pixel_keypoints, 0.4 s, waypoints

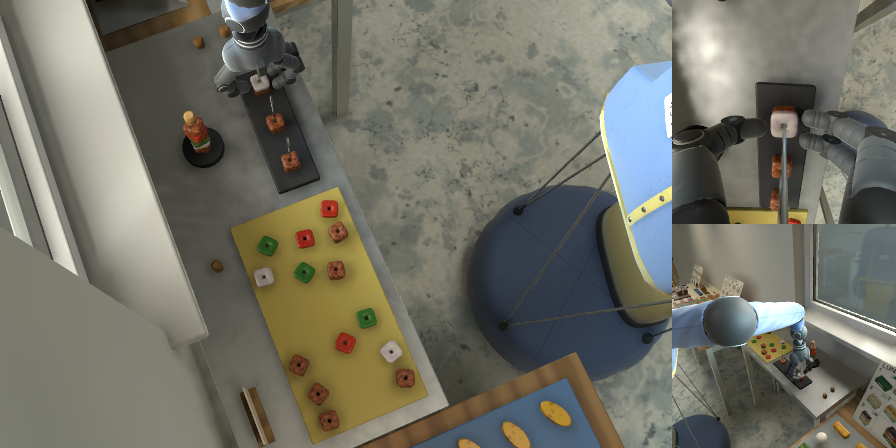R -146 -271 1432, -1 28 96, 93 -34 11, 40, tips 0 -32 159, 15 30 160, -15 30 160. Base. Camera 1342, 0 -28 -96

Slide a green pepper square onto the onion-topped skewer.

R412202404402262413438248412t500500500i500500500m500500500 B500500500
